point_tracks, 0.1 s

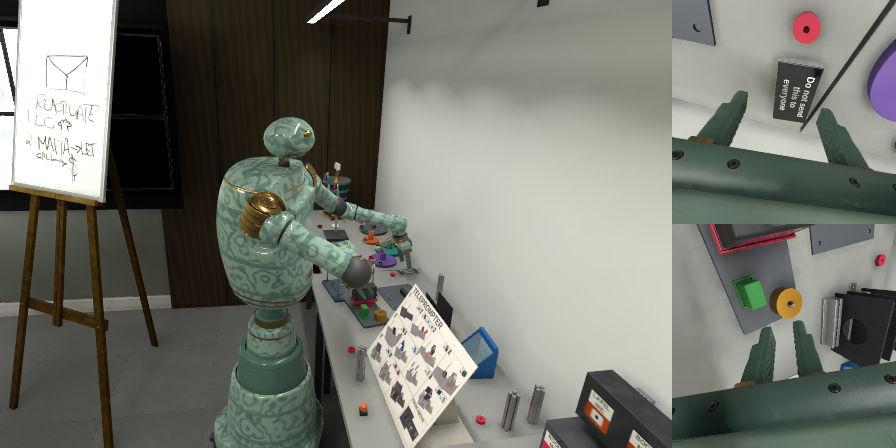R 116 261 1584, 44 77 46, 83 -54 12, 20. L 331 183 2006, 24 89 38, -27 -31 91, 74. Base. Camera 919, 4 -94 -35
0: (352.5, 269.5, 1.529)
1: (361.4, 295.5, 1.582)
2: (370.2, 289.4, 1.587)
10: (399.9, 239.3, 1.961)
11: (400.5, 257.7, 2.049)
12: (408.8, 265.5, 1.963)
base: (0.000, 0.000, 0.000)

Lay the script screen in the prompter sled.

0: (352.5, 269.5, 1.528)
1: (361.4, 295.5, 1.582)
2: (370.3, 289.5, 1.587)
10: (403.0, 242.0, 1.978)
11: (401.6, 259.6, 2.069)
12: (411.5, 267.7, 1.988)
